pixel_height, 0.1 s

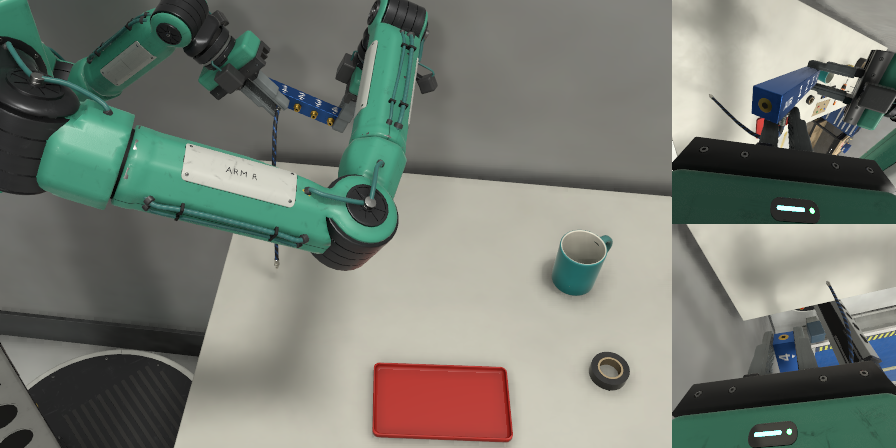R -2 946 1027, -41 91 -2, -12 -8 -99, 25. L -107 900 1011, 66 73 -14, 74 -67 -4, 12. Camera 1214, -1 77 64, 100 1 0

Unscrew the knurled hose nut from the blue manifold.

R339116270500499501475 L276104312495496460488
